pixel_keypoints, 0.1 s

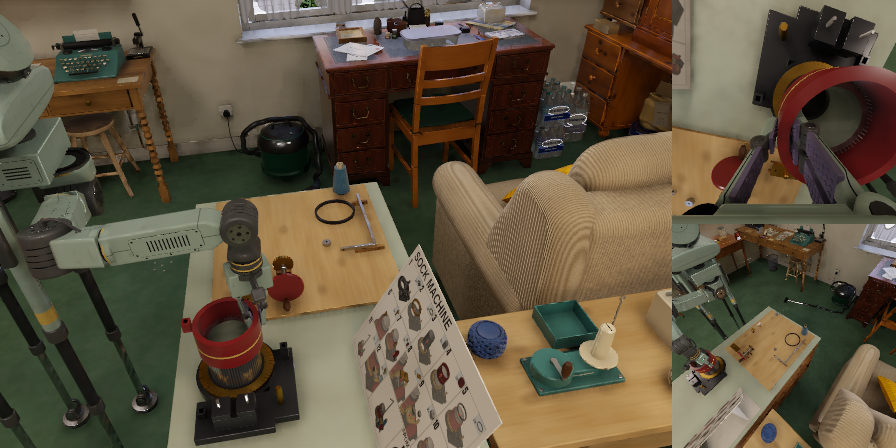R -169 198 1089, 3 82 58, -92 25 -31, 16. Base. Camera 942, -5 -81 -59

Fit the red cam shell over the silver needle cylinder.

R411576500430634502407645498 B500500500
